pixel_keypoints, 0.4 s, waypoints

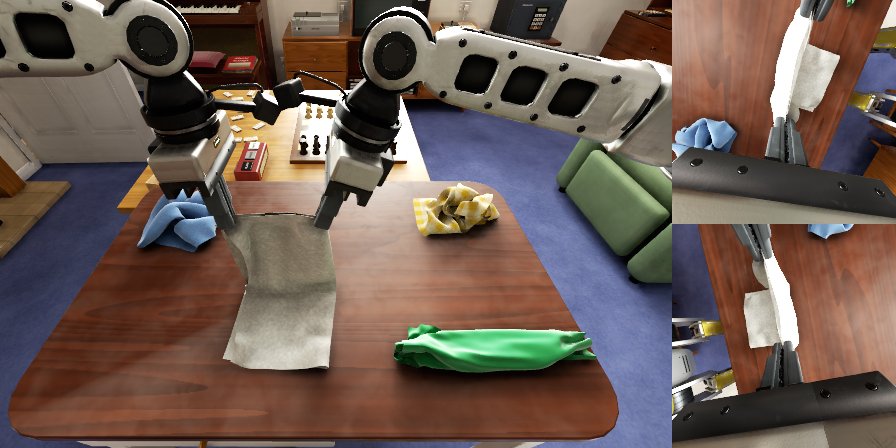R -16 -9 404, -34 70 63, 0 -67 74, 2. L -145 -9 403, 7 74 67, 0 67 -74, 2. Base. Head 0 46. Camera 1277, 0 -70 -72

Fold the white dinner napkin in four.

R519393631489499619488481619 L372385631400499618404481618 B500500500
